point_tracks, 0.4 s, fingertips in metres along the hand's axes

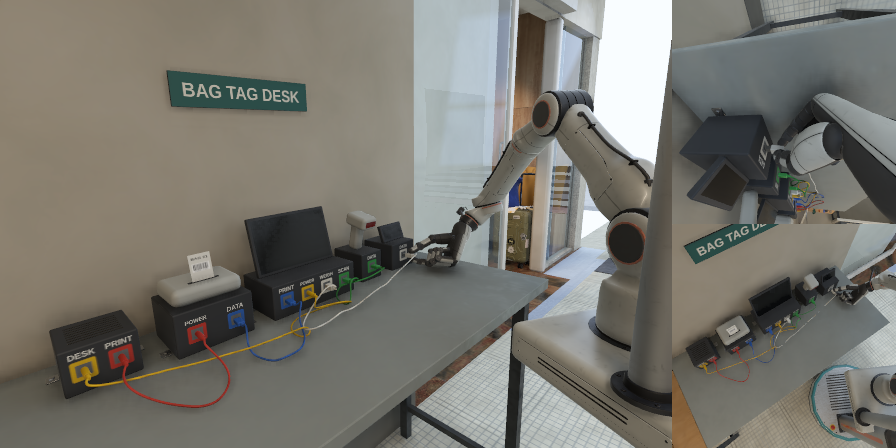R 268 104 1239, -99 15 2, 15 99 4, 0, tips 22 53 176, 22 81 178, 10 64 88, -14 61 79, -31 60 72. Base. Camera 1268, -5 -98 -20
0: (448.8, 248.4, 1.236)
1: (413.3, 250.8, 1.238)
2: (414.1, 256.6, 1.239)
3 thumb: (0.022, 0.053, 0.176)
4 index: (0.022, 0.081, 0.178)
5 middle: (0.010, 0.064, 0.088)
6 ring: (-0.014, 0.061, 0.079)
7 little: (-0.031, 0.060, 0.072)
base: (0.000, 0.000, 0.000)

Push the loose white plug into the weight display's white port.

0: (447.6, 248.3, 1.239)
1: (412.2, 250.7, 1.242)
2: (413.0, 256.4, 1.242)
3 thumb: (0.024, 0.068, 0.171)
4 index: (0.025, 0.064, 0.172)
5 middle: (0.009, 0.064, 0.088)
6 ring: (-0.015, 0.062, 0.078)
7 little: (-0.031, 0.061, 0.071)
